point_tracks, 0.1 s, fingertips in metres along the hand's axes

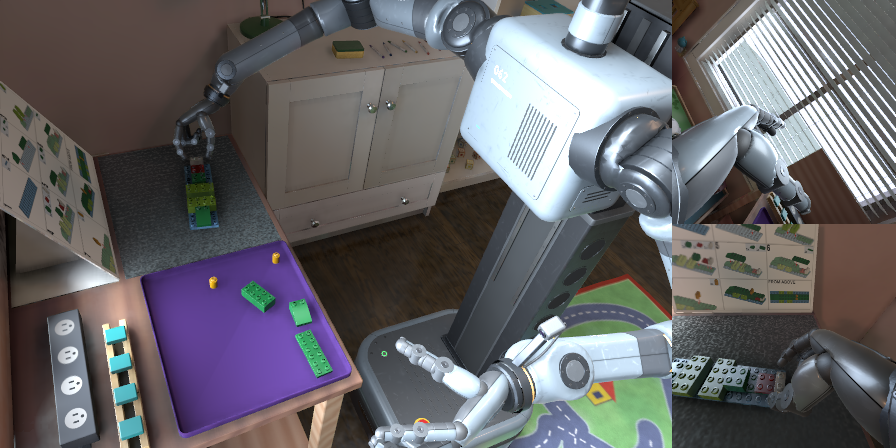R -346 -176 1282, 5 97 25, -100 5 -1, 25, tips 17 18 124, 26 75 125, 6 44 74, -13 41 66. L 71 195 606, -95 -28 11, 28 -71 65, 96, tips 17 13 122, 29 -106 123, 6 -107 125, -18 -107 121. Base. Camera 849, 10 -71 -70
0: (189.5, 102.5, 1.252)
1: (204.3, 151.6, 1.282)
2: (186.2, 152.6, 1.281)
3 thumb: (0.017, 0.018, 0.124)
4 index: (0.026, 0.075, 0.125)
5 middle: (0.006, 0.044, 0.074)
6 ring: (-0.013, 0.041, 0.066)
10: (496.5, 422.7, 0.593)
11: (404.8, 347.1, 0.643)
12: (384.5, 438.1, 0.568)
13 thumb: (0.017, 0.013, 0.122)
14 index: (0.029, -0.106, 0.123)
15 middle: (0.006, -0.107, 0.125)
16 ring: (-0.018, -0.107, 0.121)
base: (0.000, 0.000, 0.000)

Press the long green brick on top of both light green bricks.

0: (191.4, 106.7, 1.216)
1: (208.4, 156.6, 1.249)
2: (189.5, 158.3, 1.246)
3 thumb: (0.017, 0.017, 0.124)
4 index: (0.027, 0.075, 0.125)
6 ring: (-0.013, 0.040, 0.067)
10: (497.0, 423.0, 0.593)
11: (405.2, 347.4, 0.643)
12: (385.0, 438.5, 0.568)
